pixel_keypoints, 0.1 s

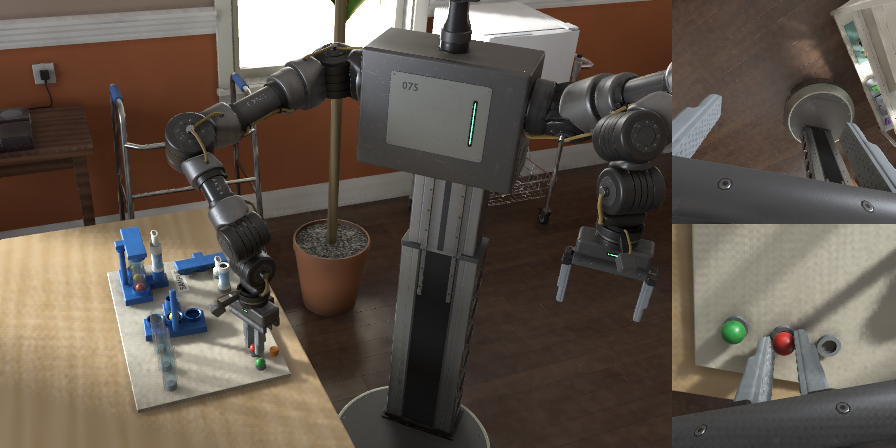R -176 262 1599, -4 86 52, -73 -38 57, 20. L 428 127 1200, -4 86 52, -92 -23 32, 110. Base. Camera 1091, 4 -86 -52

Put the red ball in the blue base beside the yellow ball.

R411597498418669499407659497 L777522500 B500500500
